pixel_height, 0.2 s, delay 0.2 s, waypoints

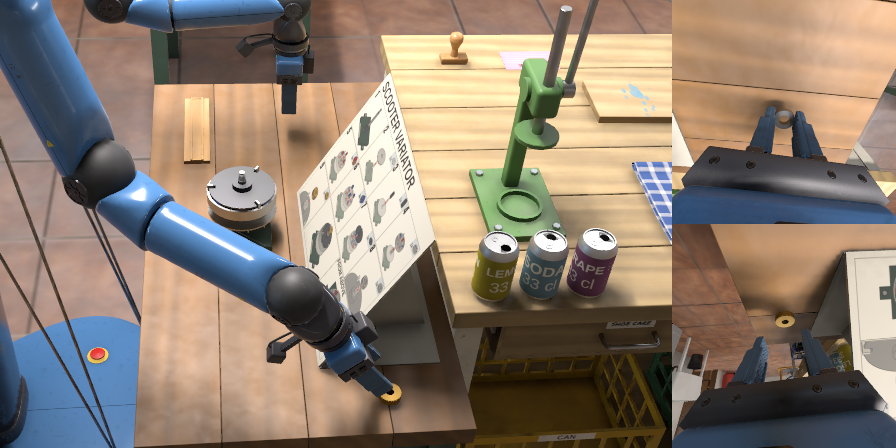R 119 1095 916, 54 83 15, -27 0 96, 48. L -30 1103 1598, 1 100 0, -2 0 100, 27. Base. Camera 1169, 4 66 75, 100 -6 0

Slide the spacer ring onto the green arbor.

R374370074500500501500 L272117106500502501473 B501500500
